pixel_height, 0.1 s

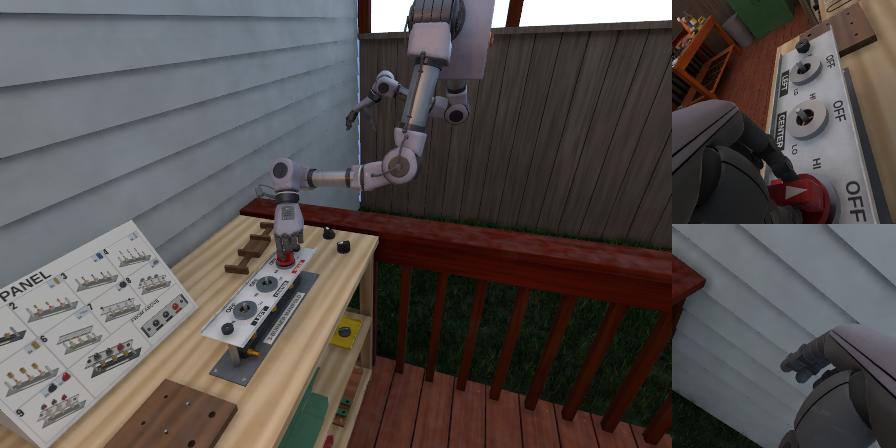R 94 400 1588, 0 100 0, -93 0 36, 96, tips 15 -12 123, 26 105 124, 5 106 125, -16 106 122, -40 102 103. L -163 539 801, 0 100 0, -5 0 100, 5, tips 11 -32 124, 21 -58 125, 5 -45 63, -12 -43 56, -28 -41 50. Base. Camera 686, -2 49 87, 100 4 0

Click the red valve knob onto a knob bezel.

R360127285t500500500 L285252149500500500501t500501500i500501499m500500500r500500500l500500500 B500500500
